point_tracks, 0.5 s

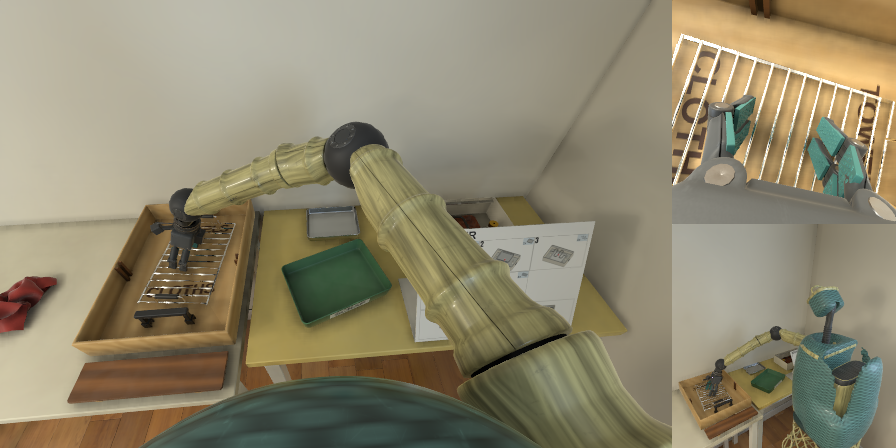R -472 94 906, -40 62 68, 3 -73 68, 80. Base. Head -4 47. Camera 763, 0 -68 -73
0: (185.2, 229.9, 0.825)
1: (176.8, 266.5, 0.872)
2: (189.1, 240.8, 0.940)
base: (0.000, 0.000, 0.000)
head: (-0.068, 0.821)

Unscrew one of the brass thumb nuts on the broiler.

0: (187.7, 204.1, 0.759)
1: (176.5, 244.1, 0.806)
2: (195.2, 220.9, 0.876)
head: (-0.068, 0.823)
